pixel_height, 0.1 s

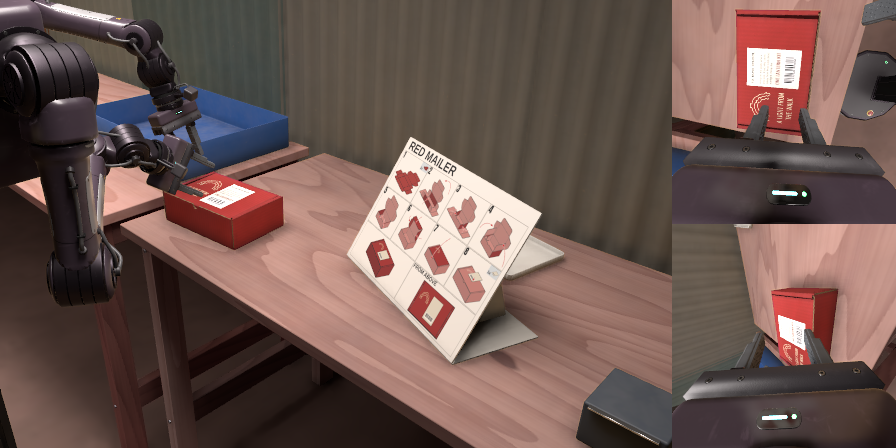R -286 542 1295, 51 58 63, -36 82 -45, 57. L -343 546 1443, 29 96 -6, -63 14 -77, 43. Base. Camera 724, 0 45 89, 100 -1 0

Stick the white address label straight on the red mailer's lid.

R203176186499501501524 L181145197500500500537 B500500500
